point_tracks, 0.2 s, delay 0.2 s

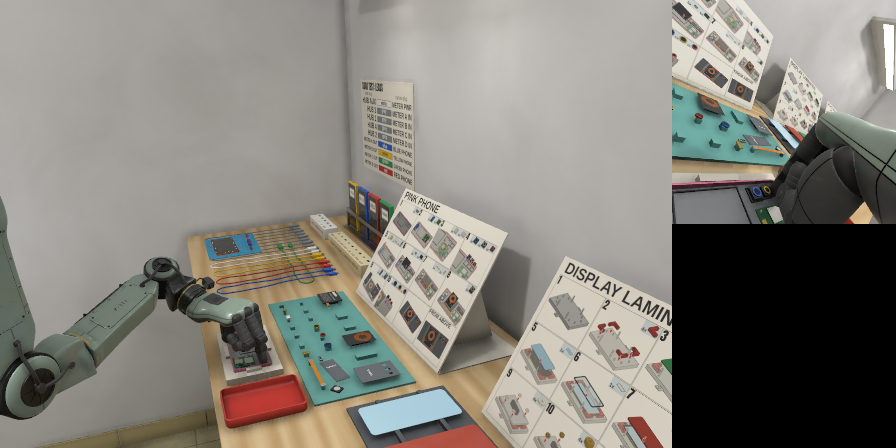R -154 263 1103, 46 88 5, 76 -37 -54, 0, tips 27 52 97, 23 58 149, 8 52 90, -13 48 80. Camera 603, -5 -95 -29
0: (229.8, 302.1, 1.098)
1: (254.8, 356.0, 1.109)
2: (261.6, 353.5, 1.098)
3: (0.027, 0.052, 0.097)
4: (0.023, 0.058, 0.149)
5: (0.008, 0.052, 0.090)
6: (-0.013, 0.048, 0.080)

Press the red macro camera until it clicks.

0: (230.6, 308.1, 1.102)
1: (255.3, 361.8, 1.113)
2: (262.1, 359.4, 1.102)
3: (0.027, 0.053, 0.096)
4: (0.022, 0.062, 0.150)
5: (0.008, 0.052, 0.089)
